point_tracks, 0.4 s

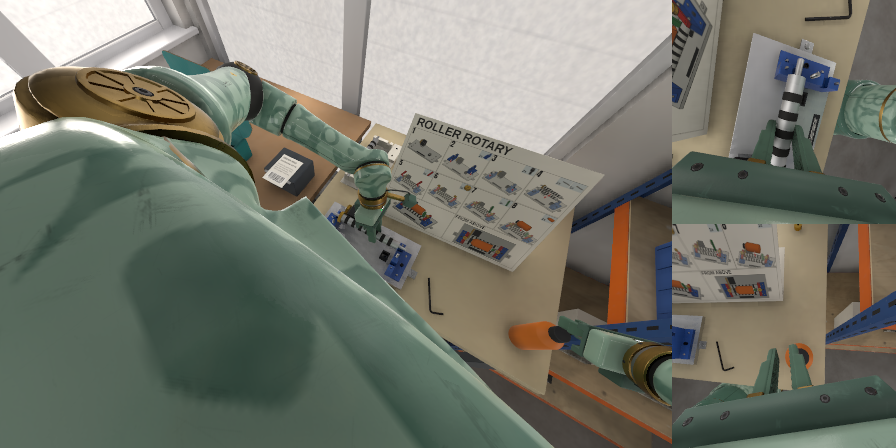R 442 188 442, 15 -2 99, 96 23 -14, 15. L 107 28 657, 15 68 71, -51 67 -54, 23. Base. Head 50 62. Camera 662, 0 -47 -88
0: (647.0, 363.1, 0.324)
1: (562.6, 321.8, 0.445)
2: (583.7, 327.3, 0.440)
10: (372.1, 200.3, 0.571)
11: (370.5, 238.6, 0.645)
12: (377.1, 227.7, 0.668)
base: (0.000, 0.000, 0.000)
head: (0.876, 1.082)

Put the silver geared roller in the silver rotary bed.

10: (371.6, 202.6, 0.581)
11: (371.8, 237.1, 0.661)
12: (374.8, 232.0, 0.672)
